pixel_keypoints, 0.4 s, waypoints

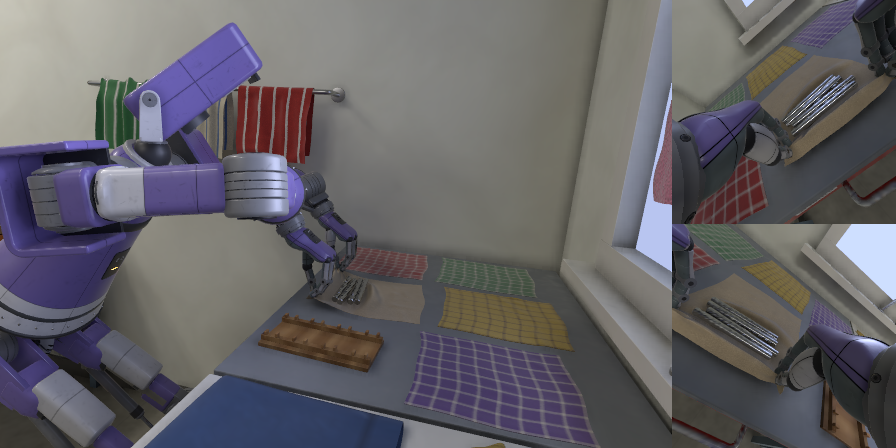R -43 142 949, -7 98 21, 96 12 -25, 0, tips 15 42 124, 22 53 126, 2 47 125, -12 47 121. L 6 108 1134, -7 97 21, -92 -14 35, 0, tips 17 -46 123, 22 -60 125, 4 -50 126, -12 -50 122. Base. Camera 1157, 6 -98 -21

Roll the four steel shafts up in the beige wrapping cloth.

R490511493478588496489591495t502529486i498481491m503492495r500500500 L511488494500553497510556496t501475487i498515494m500509495r500500500
